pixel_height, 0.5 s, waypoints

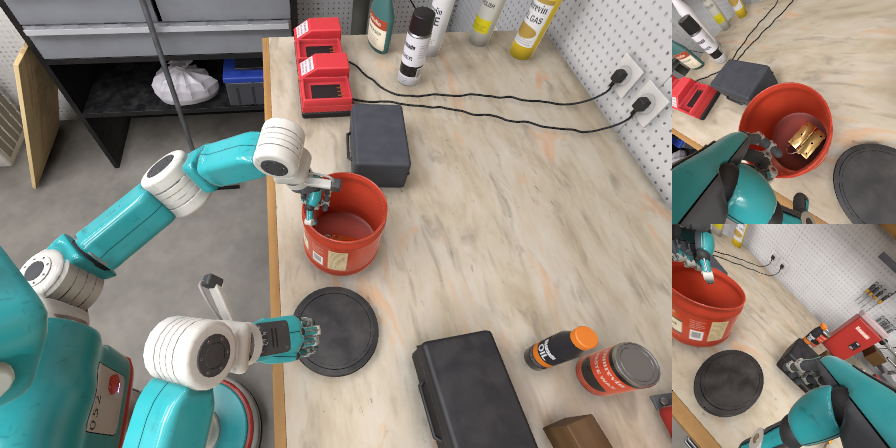R -48 488 135, -6 97 23, 98 2 19, 63, tips 10 -8 81, 14 69 82, 3 70 83, -8 70 80, -19 69 68. L -3 516 329, 11 86 -49, -36 -43 -83, 24, tips 10 -7 72, 10 -54 73, 4 -28 49, -6 -27 43, -14 -26 39. Camera 714, 4 85 52, 100 -4 0

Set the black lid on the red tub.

R327359127523495505500 L300265144529527489515t500511505i500488505m500500500l500500499
